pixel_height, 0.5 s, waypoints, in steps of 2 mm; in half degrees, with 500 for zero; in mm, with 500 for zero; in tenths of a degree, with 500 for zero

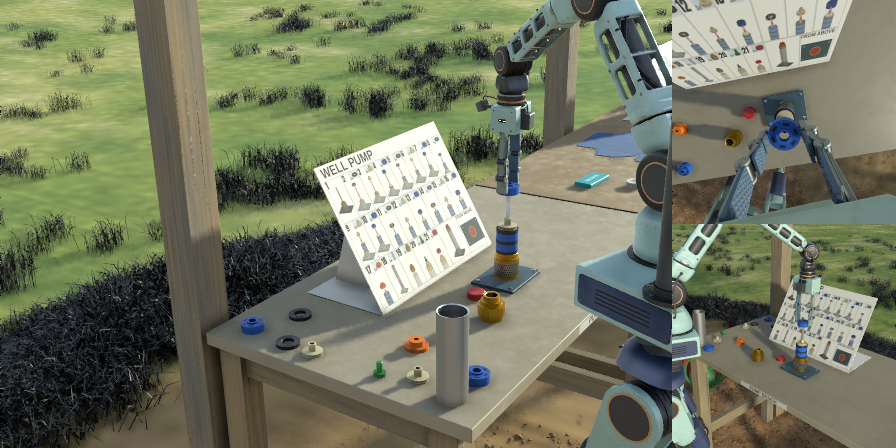R 372 608 1865, -1 100 0, 55 1 83, 50. Base. Camera 1656, -2 35 94, 100 4 0

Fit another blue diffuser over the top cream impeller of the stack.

R506205494500501500491 B500500500
